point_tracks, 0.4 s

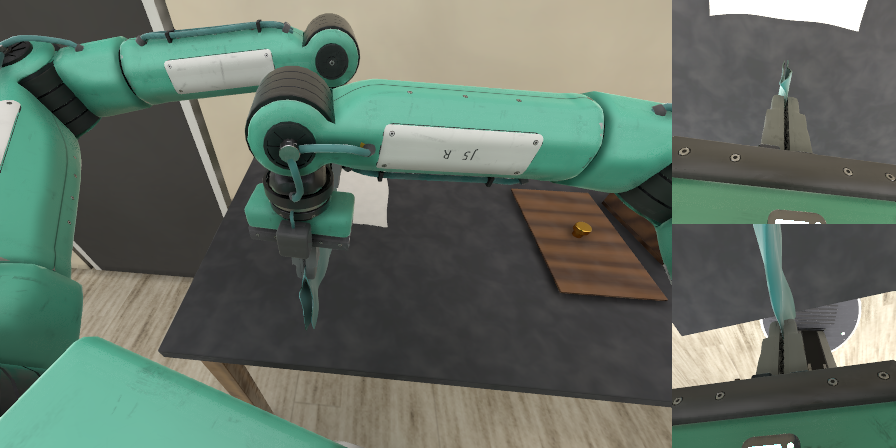R -39 59 406, -1 70 72, 99 11 -9, 2. L -7 -80 542, 0 69 72, 99 11 -11, 2. Base. Head 20 46. Camera 517, 0 -69 -72
0: (299.8, 199.2, 0.320)
1: (297.9, 265.7, 0.407)
2: (314.2, 267.8, 0.405)
10: (330.3, 114.8, 0.455)
11: (337.4, 179.0, 0.541)
12: (325.3, 177.8, 0.543)
base: (0.000, 0.000, 0.000)
head: (0.350, 0.800)

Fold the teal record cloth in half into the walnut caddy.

0: (298.4, 186.5, 0.309)
1: (297.6, 257.9, 0.395)
2: (312.7, 259.8, 0.394)
10: (330.2, 103.9, 0.443)
11: (336.9, 171.2, 0.529)
12: (325.6, 170.2, 0.531)
